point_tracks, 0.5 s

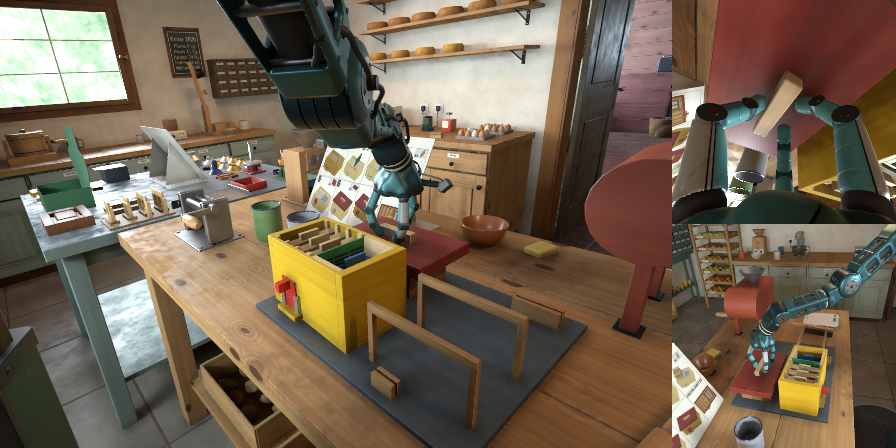R 121 17 803, -3 89 45, -76 27 -59, 38, tips 0 -32 153, 21 12 152, -22 13 152. Base. Camera 429, -6 -93 -36
0: (397.7, 177.7, 0.749)
1: (400.8, 227.3, 0.820)
2: (382.4, 235.0, 0.786)
3: (0.000, -0.032, 0.153)
4: (0.021, 0.012, 0.152)
5: (-0.022, 0.013, 0.152)
base: (0.000, 0.000, 0.000)

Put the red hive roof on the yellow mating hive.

0: (397.8, 177.6, 0.749)
1: (399.3, 227.9, 0.817)
2: (384.2, 234.2, 0.789)
4: (0.014, 0.008, 0.152)
5: (-0.016, 0.009, 0.152)
